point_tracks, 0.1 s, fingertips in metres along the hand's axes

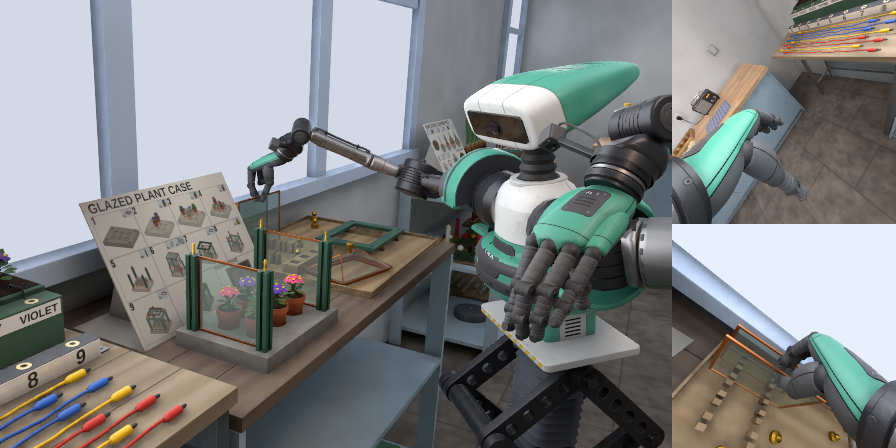R -208 -73 1677, -9 95 29, -90 -21 40, 0, tips 15 40 124, 23 53 125, 6 53 125, -10 41 57, -21 40 52. L 227 91 648, -4 97 26, 81 -12 57, 96, tips 15 12 123, 21 -106 124, 4 -106 125, -13 -107 122, -28 -104 102. Base. Camera 550, 5 -96 -26
0: (261.5, 153.0, 1.643)
1: (262.1, 197.0, 1.673)
2: (255.9, 195.6, 1.681)
3 thumb: (0.015, 0.040, 0.124)
4 index: (0.023, 0.053, 0.125)
5 middle: (0.006, 0.053, 0.125)
6 ring: (-0.010, 0.041, 0.057)
7 little: (-0.021, 0.040, 0.052)
10: (565.4, 198.5, 0.617)
11: (581.4, 299.1, 0.681)
12: (514.2, 320.9, 0.614)
13 thumb: (0.015, 0.012, 0.123)
14 index: (0.021, -0.106, 0.124)
15 middle: (0.004, -0.106, 0.125)
16 ring: (-0.013, -0.107, 0.122)
17 little: (-0.028, -0.104, 0.102)
base: (0.000, 0.000, 0.000)

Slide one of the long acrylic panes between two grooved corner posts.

0: (262.5, 137.3, 1.628)
1: (263.0, 181.9, 1.659)
2: (256.8, 180.6, 1.667)
3 thumb: (0.017, 0.059, 0.116)
4 index: (0.021, 0.044, 0.121)
5 middle: (0.005, 0.043, 0.120)
6 ring: (-0.011, 0.042, 0.056)
10: (565.8, 198.8, 0.616)
11: (581.7, 299.4, 0.680)
12: (514.5, 321.2, 0.614)
